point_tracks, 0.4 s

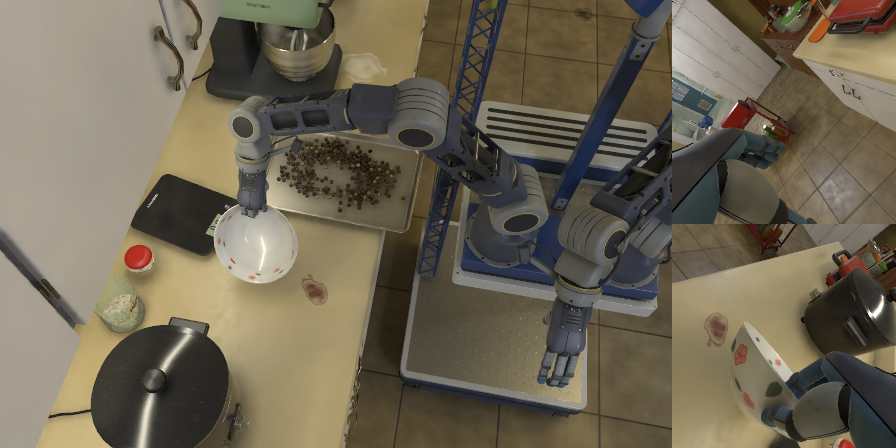R -157 -38 1386, 5 31 95, -18 94 -30, 0, tips 13 33 104, 18 43 106, 3 44 105, -10 47 102. L 334 198 1036, 1 52 86, 20 -84 50, 81, tips 13 10 103, 18 -89 104, 3 -89 105, -11 -90 102. Camera 1341, -1 -52 -86
0: (251.5, 183.8, 1.273)
1: (262.1, 200.5, 1.389)
2: (260.1, 209.2, 1.383)
3: (0.013, 0.033, 0.104)
4: (0.018, 0.043, 0.106)
5: (0.003, 0.044, 0.105)
6: (-0.010, 0.047, 0.102)
10: (568.0, 318.6, 0.933)
11: (546.9, 319.2, 1.062)
12: (544.6, 378.7, 1.011)
13: (0.013, 0.010, 0.103)
14: (0.018, -0.089, 0.104)
15: (0.003, -0.089, 0.105)
16: (-0.011, -0.090, 0.102)

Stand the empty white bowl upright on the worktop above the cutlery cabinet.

0: (251.6, 191.2, 1.293)
1: (258.0, 222.7, 1.396)
2: (255.6, 230.3, 1.385)
3: (0.016, 0.066, 0.085)
4: (0.015, 0.020, 0.093)
5: (0.004, 0.038, 0.101)
6: (-0.010, 0.043, 0.101)
10: (568.2, 318.6, 0.934)
11: (547.0, 319.2, 1.062)
12: (544.8, 378.8, 1.011)
